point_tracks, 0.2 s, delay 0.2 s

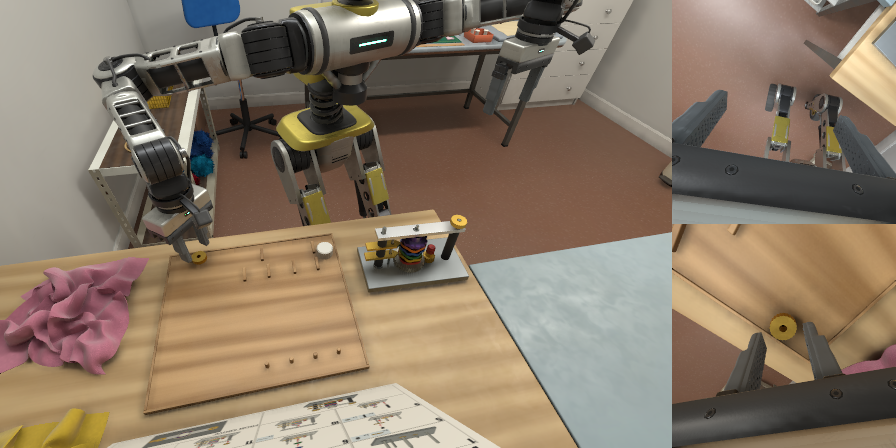R -284 47 684, -2 71 71, -45 63 -64, 39. L 363 -259 719, -2 71 71, -84 37 -40, 110. Base. Camera 571, 2 -71 -71
0: (174.9, 201.6, 0.600)
1: (203.8, 236.9, 0.703)
2: (182.7, 256.7, 0.665)
10: (531.8, 38.1, 0.634)
11: (486.9, 107.4, 0.693)
12: (526.1, 93.5, 0.745)
base: (0.000, 0.000, 0.000)

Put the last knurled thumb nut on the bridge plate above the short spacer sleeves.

0: (178.0, 207.3, 0.610)
1: (206.0, 241.3, 0.714)
2: (185.3, 261.0, 0.676)
10: (531.7, 38.1, 0.634)
11: (486.9, 107.4, 0.693)
12: (526.1, 93.5, 0.745)
